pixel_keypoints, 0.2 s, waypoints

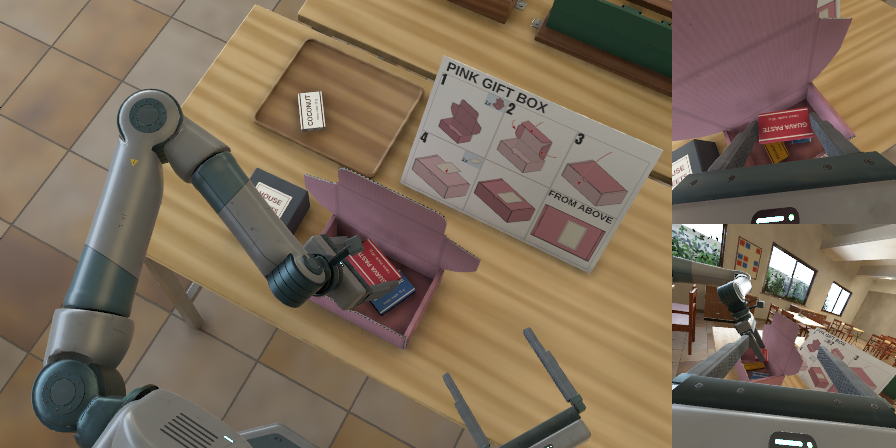R 232 204 1193, -44 -79 43, 87 -49 1, 128. L 67 75 1447, 49 -4 87, 61 72 -32, 94. Base. Camera 1486, -3 -40 -92

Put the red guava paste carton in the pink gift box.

R695807500609736500694664500 L511592540561613537527550535 B500500500
